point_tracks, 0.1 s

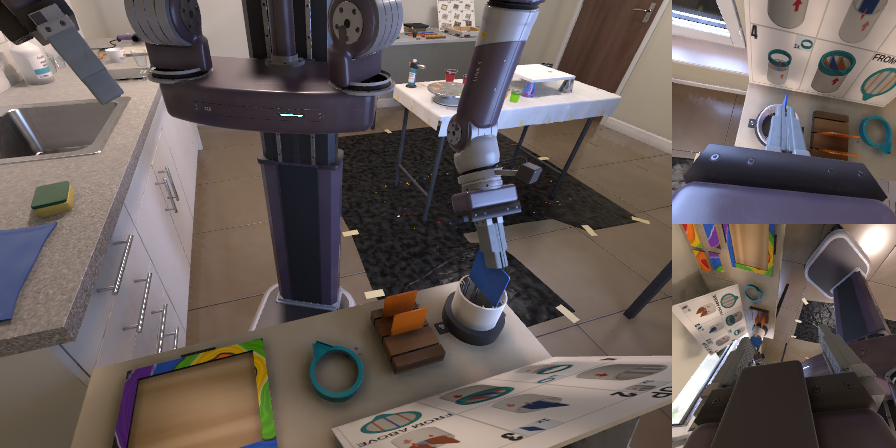R -297 -172 428, 40 75 53, -55 -27 79, 94. L 271 61 562, 18 98 -1, -96 17 -23, 1. Base. Camera 567, 1 -78 -63
0: (20.7, -14.8, 0.364)
1: (104.6, 88.0, 0.383)
2: (104.9, 91.8, 0.473)
10: (481.6, 189.8, 0.563)
11: (489.5, 260.5, 0.560)
12: (500.1, 258.0, 0.564)
base: (0.000, 0.000, 0.000)

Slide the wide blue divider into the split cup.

0: (20.4, -14.7, 0.364)
1: (104.3, 88.2, 0.383)
2: (104.7, 92.0, 0.473)
10: (480.4, 191.4, 0.565)
11: (488.6, 261.8, 0.562)
12: (498.6, 259.4, 0.566)
